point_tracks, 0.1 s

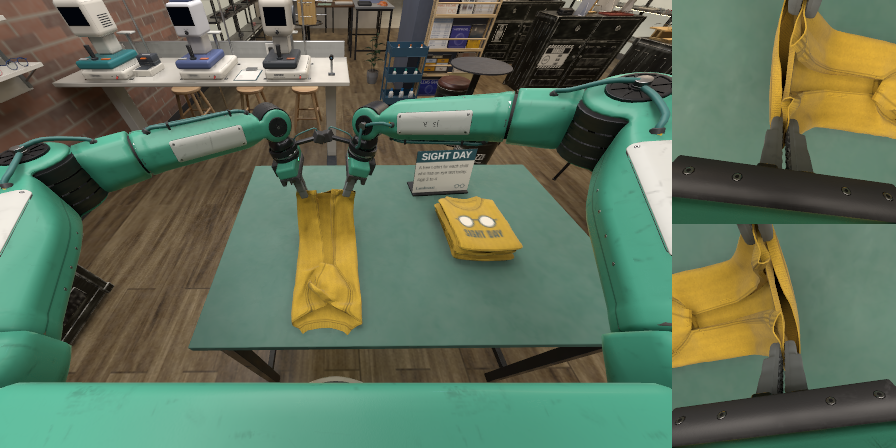R 31 -94 665, -24 65 73, 0 -75 67, 4. L -92 -90 663, 24 64 73, 1 75 -66, 5. Base. Head 0 49. Camera 579, 0 -66 -75
0: (358.8, 154.1, 0.578)
1: (346.0, 193.0, 0.657)
2: (345.7, 187.5, 0.673)
10: (286.3, 155.6, 0.576)
11: (302.6, 194.4, 0.655)
12: (303.3, 188.7, 0.671)
base: (0.000, 0.000, 0.000)
head: (0.001, 0.848)

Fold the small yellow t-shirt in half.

0: (358.8, 154.2, 0.578)
1: (345.9, 192.9, 0.658)
2: (345.7, 187.6, 0.673)
10: (286.3, 155.7, 0.577)
11: (302.6, 194.1, 0.656)
12: (303.3, 188.9, 0.671)
base: (-0.024, 0.000, 0.000)
